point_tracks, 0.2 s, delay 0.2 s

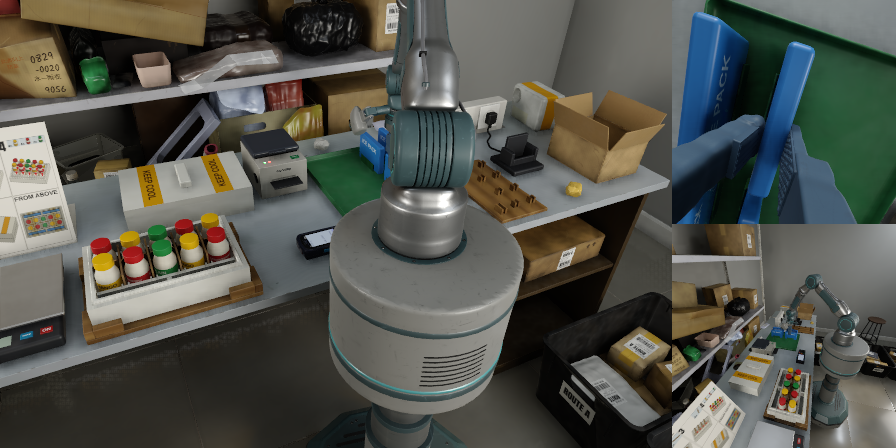R 165 -169 1455, -1 82 58, -91 23 -34, 19. Base. Camera 790, 1 -81 -58
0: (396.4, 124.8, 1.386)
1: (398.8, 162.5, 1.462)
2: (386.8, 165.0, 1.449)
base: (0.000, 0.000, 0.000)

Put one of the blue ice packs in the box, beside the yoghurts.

0: (396.9, 97.6, 1.338)
1: (397.9, 138.3, 1.413)
2: (388.7, 140.3, 1.402)
